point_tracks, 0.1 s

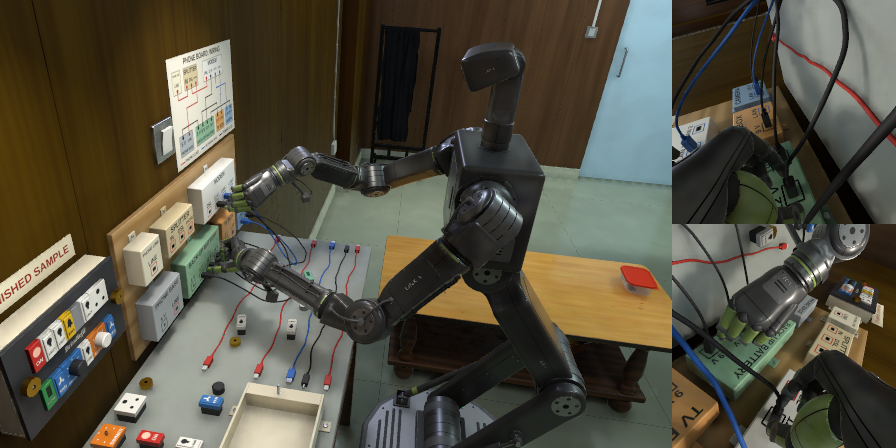R -285 -55 1303, -91 19 36, -17 62 -77, 6, tips 15 31 124, 16 60 124, 7 43 69, -10 40 61, -21 39 55. L -323 108 1299, -90 24 35, -21 47 -86, 18, tips 15 -24 125, 15 -70 126, 6 -44 74, -10 -40 66, -21 -39 59. Base. Camera 794, 5 -88 -46
0: (267.9, 193.1, 1.260)
1: (230.9, 199.6, 1.313)
2: (227.7, 205.2, 1.293)
3: (0.015, 0.031, 0.124)
4: (0.016, 0.060, 0.124)
5: (0.007, 0.043, 0.069)
6: (-0.010, 0.040, 0.061)
7: (-0.021, 0.039, 0.055)
10: (252.2, 253.3, 1.256)
11: (211.5, 267.1, 1.282)
12: (217.5, 259.5, 1.315)
13: (0.015, -0.024, 0.125)
14: (0.015, -0.070, 0.126)
15: (0.006, -0.044, 0.074)
16: (-0.010, -0.040, 0.066)
17: (-0.021, -0.039, 0.059)
base: (0.000, 0.000, 0.000)

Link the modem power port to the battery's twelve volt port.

0: (267.0, 193.2, 1.261)
1: (231.2, 197.8, 1.320)
2: (225.9, 206.8, 1.288)
3: (0.015, 0.022, 0.124)
4: (0.015, 0.074, 0.125)
5: (0.007, 0.044, 0.074)
6: (-0.010, 0.041, 0.063)
7: (-0.021, 0.039, 0.059)
10: (252.1, 253.4, 1.256)
11: (211.3, 267.2, 1.282)
12: (217.5, 259.4, 1.316)
13: (0.015, -0.023, 0.125)
